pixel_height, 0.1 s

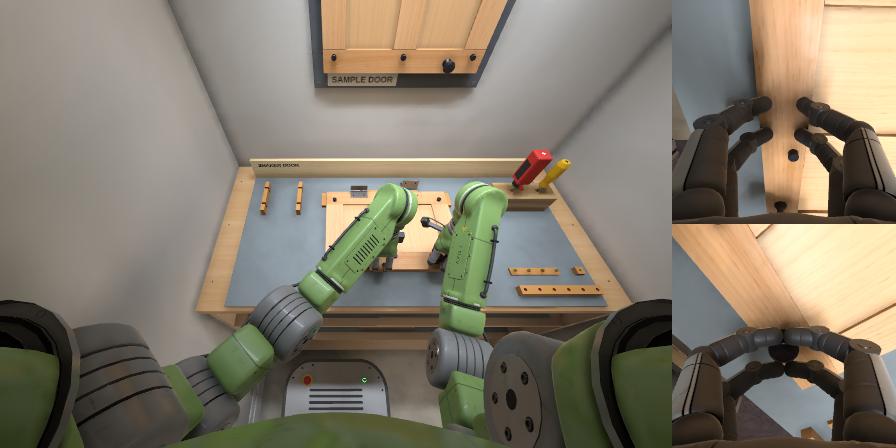R 297 654 322, 0 100 0, 53 0 85, 0, tips 19 -8 129, 18 8 129, -18 7 129, -18 -8 129. L 122 662 324, 0 100 0, 1 0 100, 23, tips 19 19 146, 18 -20 146, -18 -19 146, -18 19 146. Base. Head 0 56. Camera 707, 0 83 56, 100 0 0

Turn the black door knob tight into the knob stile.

R437257053500500500523t500489502i500513502m500513502r500487502 L376258041500500500502t500500500i500498501m500500500r500502501 B500500500
